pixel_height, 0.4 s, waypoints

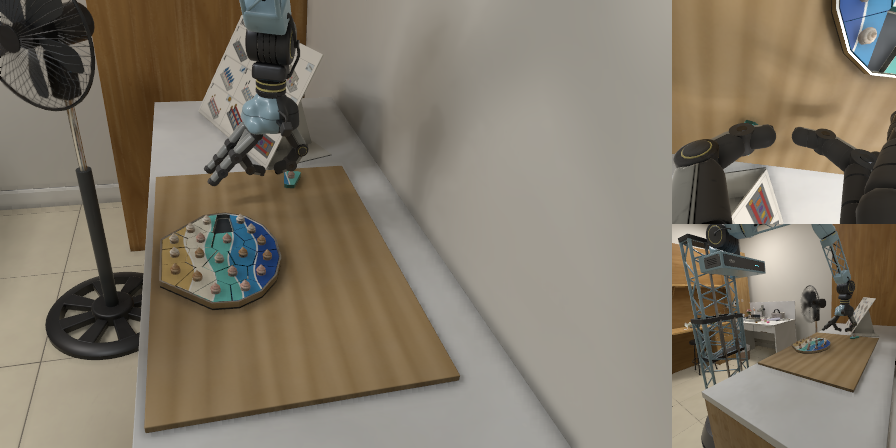R -110 546 1038, -2 100 0, -93 -2 -37, 18, tips 0 -22 158, 30 125 157, 0 19 160, -30 121 160. Base. Camera 615, 3 54 84, 100 -6 0

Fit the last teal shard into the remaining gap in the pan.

R289162059501470500501t500500500i500500501m500500500r500504496 B500500500
